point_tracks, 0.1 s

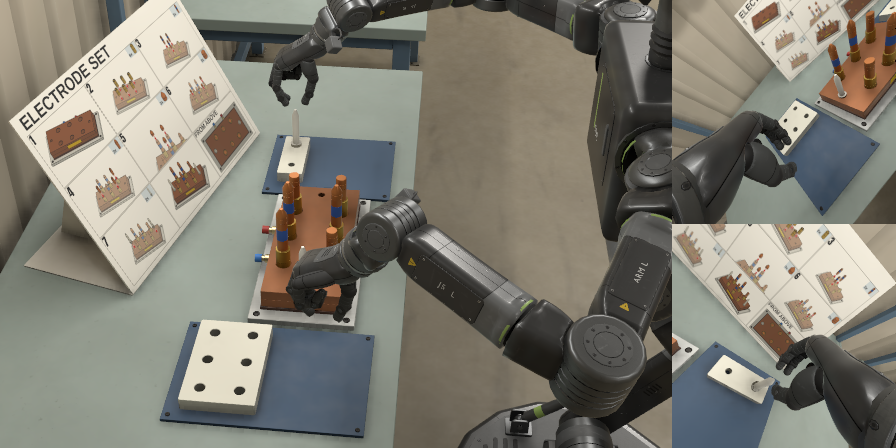R -80 -248 2018, 0 78 62, -99 -6 8, 22, tips 15 28 124, 24 65 125, 6 65 125, -10 41 66, -21 39 60. L -15 122 1476, 0 78 62, 90 27 -34, 26, tips 15 -26 125, 23 -67 125, 6 -68 125, -10 -40 66, -22 -39 59. Base. Camera 1192, 0 -78 -62
0: (292.8, 43.4, 1.943)
1: (305.1, 98.1, 2.016)
2: (284.0, 97.0, 2.020)
3: (0.015, 0.028, 0.124)
4: (0.024, 0.065, 0.125)
5: (0.006, 0.065, 0.125)
6: (-0.010, 0.041, 0.066)
7: (-0.021, 0.039, 0.060)
10: (323.7, 243.7, 1.402)
11: (338.7, 312.5, 1.468)
12: (310.1, 302.9, 1.484)
13: (0.015, -0.026, 0.125)
14: (0.023, -0.067, 0.125)
15: (0.006, -0.068, 0.125)
16: (-0.010, -0.040, 0.066)
17: (-0.022, -0.039, 0.059)
base: (0.000, 0.000, 0.000)

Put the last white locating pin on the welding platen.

0: (292.9, 46.8, 1.948)
1: (305.2, 101.3, 2.021)
2: (284.0, 100.1, 2.024)
3: (0.015, 0.029, 0.125)
4: (0.024, 0.064, 0.125)
10: (323.7, 243.6, 1.402)
11: (338.6, 312.4, 1.468)
12: (310.1, 302.8, 1.484)
13: (0.015, -0.026, 0.124)
16: (-0.010, -0.040, 0.065)
17: (-0.021, -0.039, 0.059)
